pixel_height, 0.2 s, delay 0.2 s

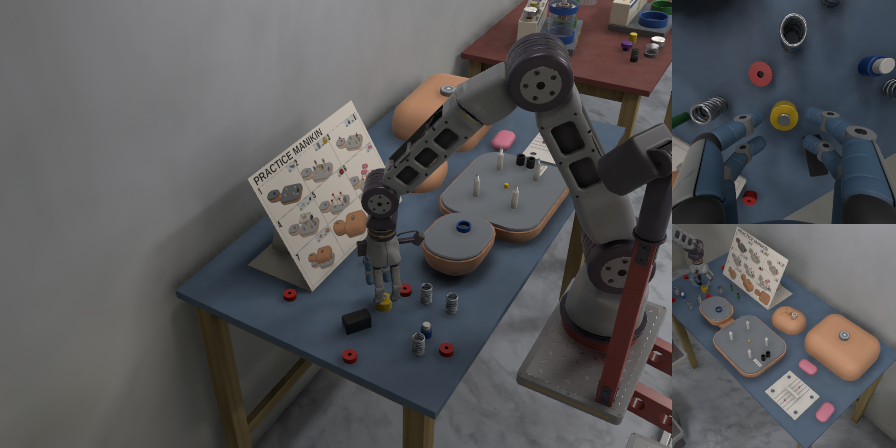R 48 1053 1171, -1 100 1, 20 1 -98, 44, tips 18 -30 147, 18 30 147, -18 30 147, -18 -30 147. Base. Camera 1108, -3 60 80, 100 5 0

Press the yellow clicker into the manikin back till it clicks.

R382291041500500500499t500500500i500500499m500500499r500500499 B500500500
